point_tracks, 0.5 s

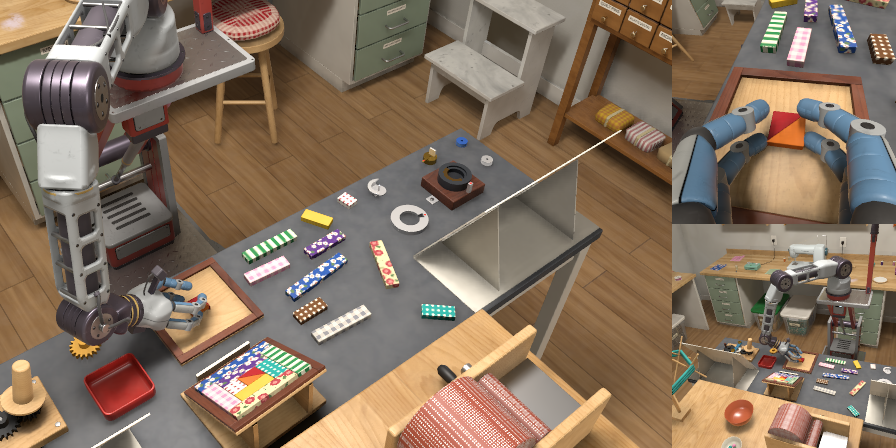R -290 151 1449, 53 -3 85, 74 50 -44, 24, tips 18 -20 146, 18 20 145, -18 26 147, -18 -25 147. Base. Camera 1200, 5 -70 -72
0: (144.0, 306.9, 1.347)
1: (182.0, 293.0, 1.458)
2: (196.5, 305.1, 1.439)
3: (0.018, -0.020, 0.146)
4: (0.018, 0.020, 0.145)
5: (-0.018, 0.026, 0.147)
6: (-0.018, -0.025, 0.147)
base: (0.000, 0.000, 0.000)

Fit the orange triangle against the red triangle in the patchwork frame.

0: (146.0, 308.2, 1.354)
1: (183.6, 294.3, 1.465)
2: (198.1, 306.4, 1.446)
5: (-0.018, 0.020, 0.145)
6: (-0.018, -0.020, 0.145)
